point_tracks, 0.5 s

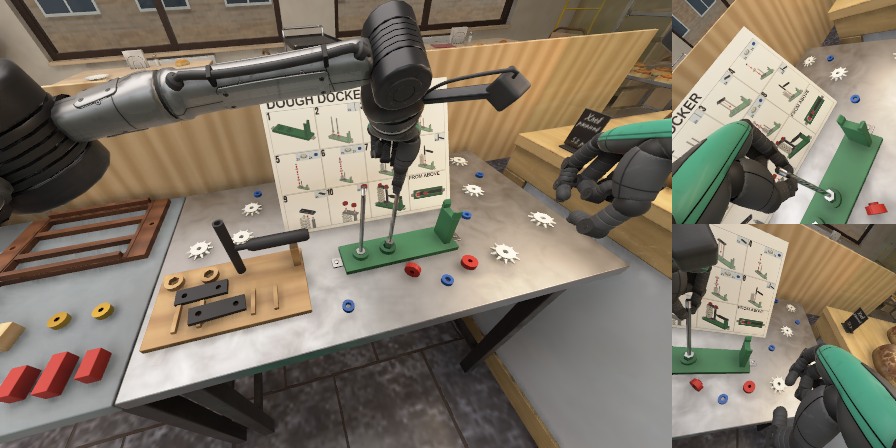R 269 -13 285, -13 68 72, 30 -66 69, 15, tips 17 25 106, 17 68 108, 6 44 74, -10 40 66, -21 40 59. L 107 -72 414, 5 72 69, -29 67 -68, 0, tips 15 -36 124, 17 -54 126, 6 -45 62, -10 -42 56, -22 -41 51. Base. Head 8 28. Camera 411, -4 -72 -69
0: (681.1, 108.1, 0.199)
1: (568.3, 222.3, 0.273)
2: (557.9, 203.2, 0.297)
3: (0.017, 0.025, 0.106)
4: (0.017, 0.068, 0.108)
5: (0.006, 0.044, 0.074)
6: (-0.010, 0.040, 0.066)
7: (-0.021, 0.040, 0.059)
10: (408.3, 107.5, 0.332)
11: (396.5, 184.5, 0.407)
12: (397.9, 178.1, 0.421)
13: (0.015, -0.036, 0.124)
14: (0.017, -0.054, 0.126)
15: (0.006, -0.045, 0.062)
16: (-0.010, -0.042, 0.056)
17: (-0.022, -0.041, 0.051)
base: (0.000, 0.000, 0.000)
head: (0.140, 0.484)

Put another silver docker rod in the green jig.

0: (680.8, 107.9, 0.199)
1: (568.3, 222.4, 0.273)
2: (557.7, 203.1, 0.297)
4: (0.017, 0.068, 0.107)
10: (406.9, 107.1, 0.331)
11: (395.4, 184.3, 0.407)
12: (396.8, 177.8, 0.421)
13: (0.016, -0.043, 0.122)
14: (0.018, -0.045, 0.123)
17: (-0.021, -0.041, 0.051)
